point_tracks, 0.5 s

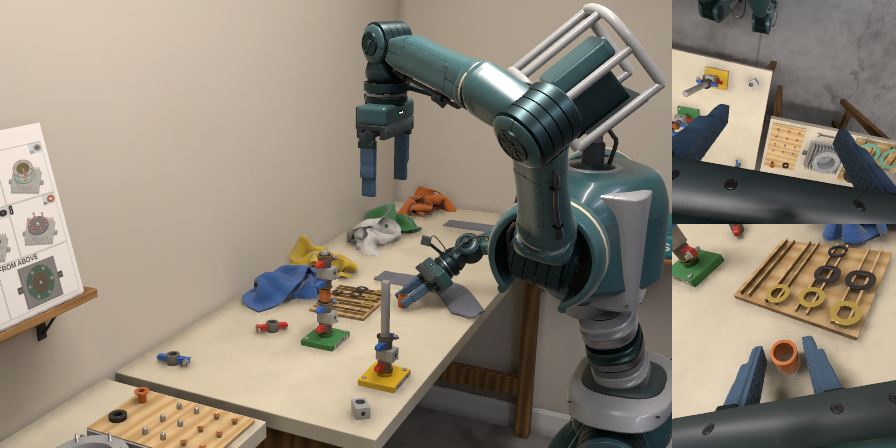R 168 187 2034, -80 60 -2, -22 -27 94, 39. L 77 -69 1263, 0 96 29, -46 26 -85, 110. Base. Camera 1605, 0 -96 -29
0: (440.6, 268.7, 2.036)
1: (406.0, 301.9, 2.006)
2: (398.8, 293.5, 2.061)
10: (385.5, 101.4, 1.228)
11: (366.6, 188.1, 1.208)
12: (400.7, 170.3, 1.318)
base: (0.000, 0.000, 0.000)

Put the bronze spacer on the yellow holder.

0: (440.5, 268.7, 2.036)
1: (404.8, 300.6, 2.015)
2: (399.9, 294.9, 2.053)
10: (385.5, 101.5, 1.228)
11: (366.6, 188.1, 1.207)
12: (400.7, 170.4, 1.318)
